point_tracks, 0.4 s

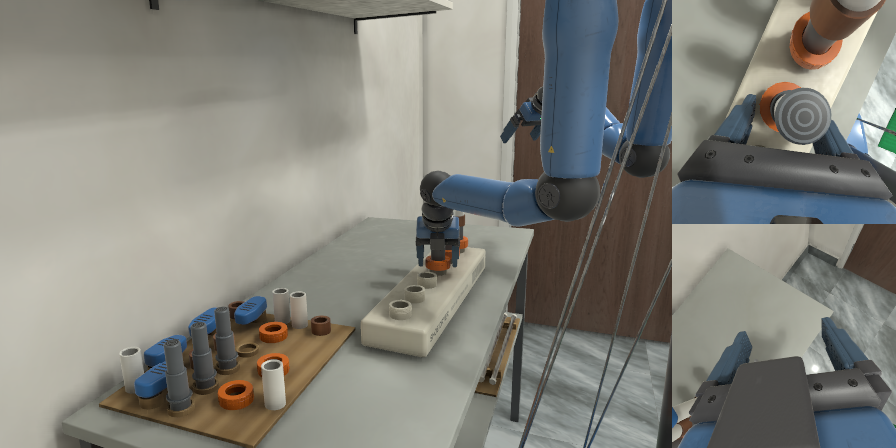R 544 -260 1582, -20 51 83, 94 -13 30, 94. L 248 87 1306, 13 74 66, 98 1 -20, 70. Base. Camera 542, -5 -96 -27
0: (540.0, 106.6, 1.482)
1: (502.6, 136.4, 1.565)
2: (535.0, 133.4, 1.600)
10: (436.7, 222.3, 1.226)
11: (455.7, 259.1, 1.296)
12: (418.2, 258.2, 1.315)
base: (0.000, 0.000, 0.000)

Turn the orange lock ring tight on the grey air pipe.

0: (539.9, 106.7, 1.482)
1: (502.5, 136.5, 1.565)
2: (534.9, 133.4, 1.600)
10: (438.9, 222.8, 1.224)
11: (452.4, 258.9, 1.300)
12: (422.1, 258.8, 1.310)
